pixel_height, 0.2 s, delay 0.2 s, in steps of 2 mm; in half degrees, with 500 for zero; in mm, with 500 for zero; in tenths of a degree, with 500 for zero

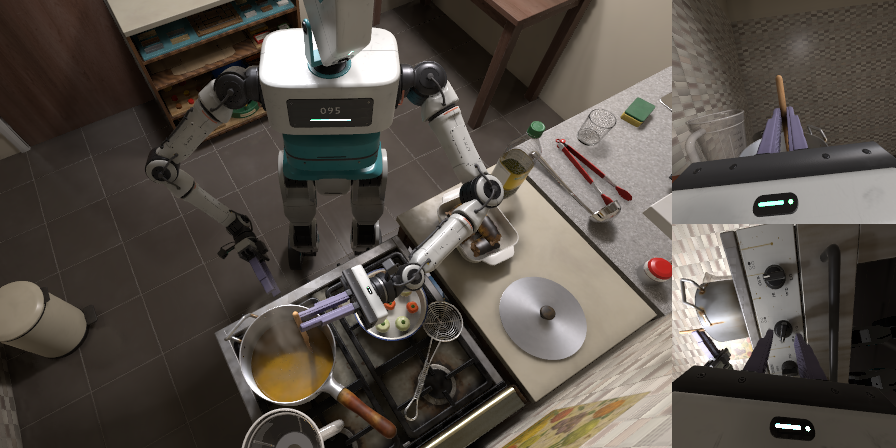R -203 1184 425, 50 0 -86, 25 96 15, 40. L -76 848 237, -89 -15 -43, -43 0 90, 11. Base. Camera 1978, -1 88 48, 100 1 0

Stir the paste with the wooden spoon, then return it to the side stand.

R271289397 L291313565500504500489 B500500500
